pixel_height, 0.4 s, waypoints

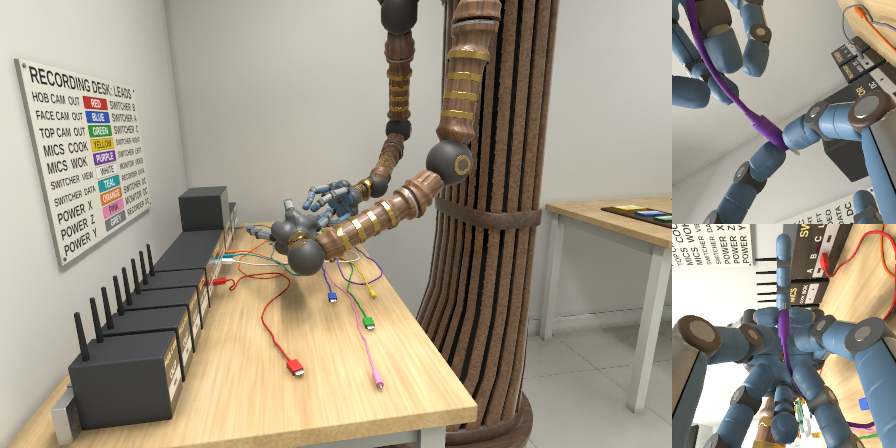R -75 260 1147, -72 16 -67, 57 69 -45, 31, tips 0 -25 179, 25 0 179, 0 25 179, -25 0 179. L -138 271 1109, -22 -7 97, 12 99 9, 5, tips 0 13 163, 116 0 177, 0 -12 163, -116 0 177. Base. Camera 436, -1 25 97, 100 3 0

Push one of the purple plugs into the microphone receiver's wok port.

R312212176500500500501t500500500i500500500m500500500r500500500 L289219165500500500495t500494496m500510493r500500500 B501496577
